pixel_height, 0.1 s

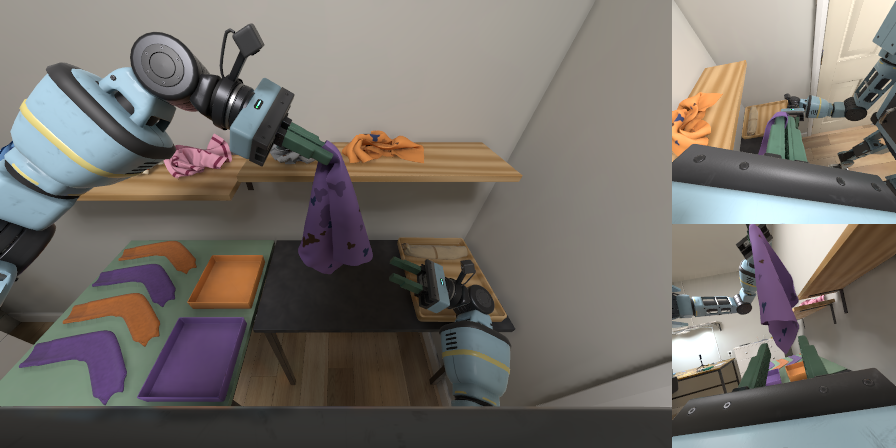R 141 435 321, -91 -36 20, 20 3 98, 40. L -18 150 328, 88 47 -4, -22 33 -92, 2. Base. Head 0 42. Camera 680, 0 67 74, 100 0 0

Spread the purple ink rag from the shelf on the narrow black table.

R394269246501498502500 L323152531500502500501 B500500500
